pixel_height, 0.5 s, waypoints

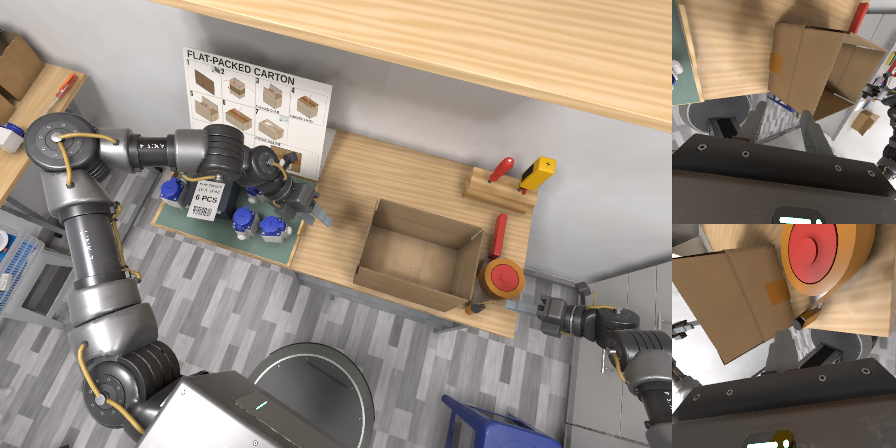R 431 918 115, -70 64 31, 58 77 -27, 0. L -37 819 298, 57 78 -25, 73 -62 -27, 48. Base. Camera 1046, 1 94 33, 100 -1 0

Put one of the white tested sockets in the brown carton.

R510304128500500500501 L251216155515490560517 B500500500
